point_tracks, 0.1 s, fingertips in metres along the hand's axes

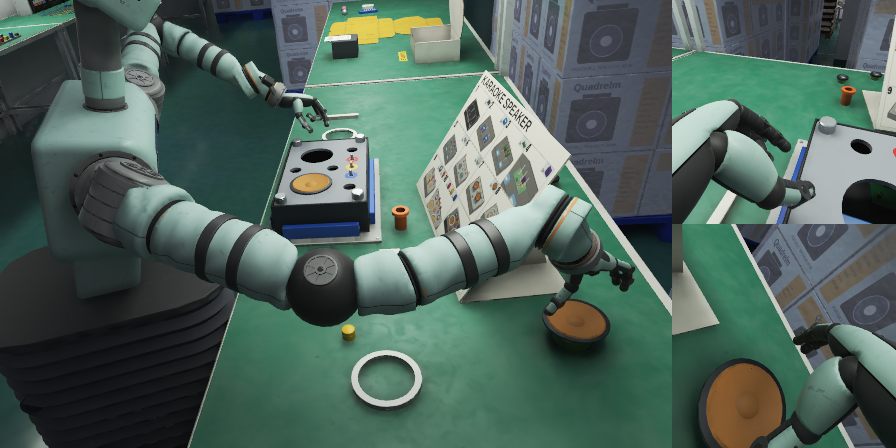R 365 111 751, 10 83 54, 92 -28 27, 81, tips 13 -25 95, 18 103 95, 4 103 96. L -46 -249 1293, 48 87 -12, -80 39 -45, 22, tips 13 -15 105, 13 -63 106, 5 -36 62. Base. Camera 612, -9 -83 -54
0: (598.7, 231.4, 0.685)
1: (556.0, 309.9, 0.737)
2: (610.4, 287.9, 0.764)
3 thumb: (0.013, -0.025, 0.095)
4 index: (0.018, 0.103, 0.095)
5 middle: (0.004, 0.103, 0.096)
10: (294.3, 85.1, 1.307)
11: (310.0, 127.2, 1.283)
12: (323.6, 122.2, 1.302)
13 thumb: (0.013, -0.015, 0.105)
14 index: (0.013, -0.063, 0.106)
15 middle: (0.005, -0.036, 0.062)
base: (0.000, 0.000, 0.000)

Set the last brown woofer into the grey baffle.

0: (593.4, 241.7, 0.693)
1: (551.6, 318.6, 0.745)
2: (605.5, 296.6, 0.772)
4 index: (0.018, 0.104, 0.095)
5 middle: (0.004, 0.104, 0.096)
10: (294.4, 85.1, 1.307)
11: (310.1, 127.2, 1.283)
12: (323.6, 122.3, 1.302)
13 thumb: (0.013, -0.016, 0.105)
14 index: (0.012, -0.063, 0.106)
15 middle: (0.005, -0.037, 0.063)
